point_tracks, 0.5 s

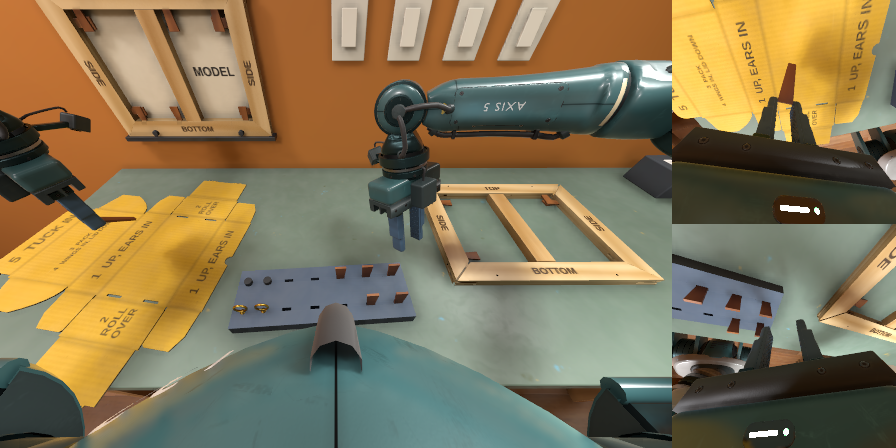R 127 24 395, 20 84 50, 81 -43 39, 34. L -428 -9 390, 0 68 73, 87 37 -34, 19. Base. Head 0 47. Camera 1216, 0 -68 -73
0: (403.3, 171.5, 0.336)
1: (396.0, 243.8, 0.385)
2: (417.1, 229.9, 0.406)
10: (18.0, 155.6, 0.303)
11: (94.9, 221.9, 0.383)
12: (83.8, 213.8, 0.397)
base: (0.000, 0.000, 0.000)
head: (0.000, 0.822)

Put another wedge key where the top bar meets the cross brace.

0: (342.1, 177.2, 0.380)
1: (334.2, 249.5, 0.375)
2: (365.9, 245.6, 0.380)
10: (18.0, 155.6, 0.303)
11: (92.2, 219.8, 0.387)
12: (86.6, 215.8, 0.394)
